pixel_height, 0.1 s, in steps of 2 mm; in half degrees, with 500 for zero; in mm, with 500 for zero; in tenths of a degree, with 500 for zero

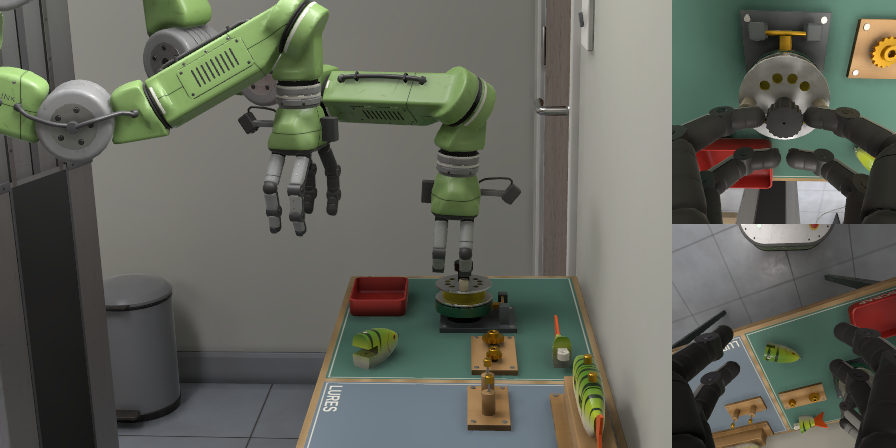R -58 385 1442, 0 100 0, 40 0 92, 85, tips 18 -51 147, 18 51 147, -18 51 147, -18 -51 147. L 148 502 1523, -7 100 1, -12 0 -99, 28, tips 19 22 131, 18 -22 131, -18 -10 128, -18 10 128. Base. Camera 1359, -1 27 96, 100 4 0

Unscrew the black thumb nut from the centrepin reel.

R303213487500500500501t500499500i500500500m500500500r500500500 L450271429500502500506t499501500i500496500m500489502r500511502 B500500500
